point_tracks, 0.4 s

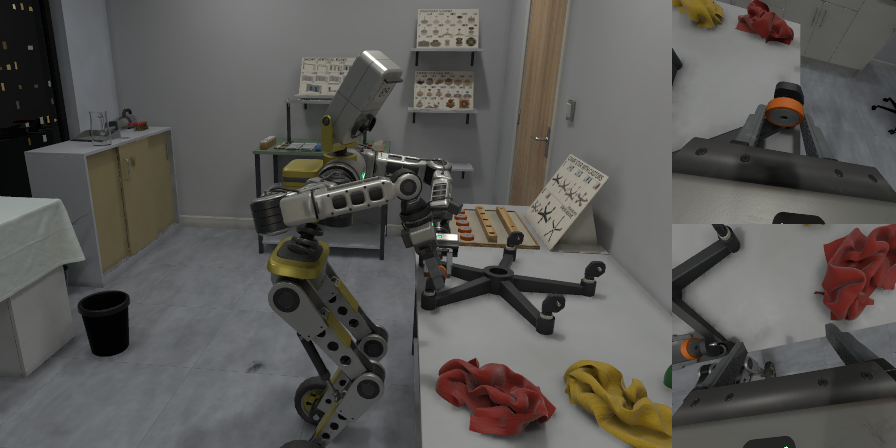R 223 104 1144, 37 90 24, -14 31 -94, 110. L 271 129 1393, -14 74 -66, -99 -5 16, 49. Base. Camera 634, 0 -95 -31
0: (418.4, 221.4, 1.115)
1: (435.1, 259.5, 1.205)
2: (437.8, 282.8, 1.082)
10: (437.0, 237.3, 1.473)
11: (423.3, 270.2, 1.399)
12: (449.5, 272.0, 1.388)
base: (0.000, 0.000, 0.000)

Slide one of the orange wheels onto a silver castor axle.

10: (437.6, 237.1, 1.468)
11: (425.8, 270.3, 1.393)
12: (448.3, 271.8, 1.384)
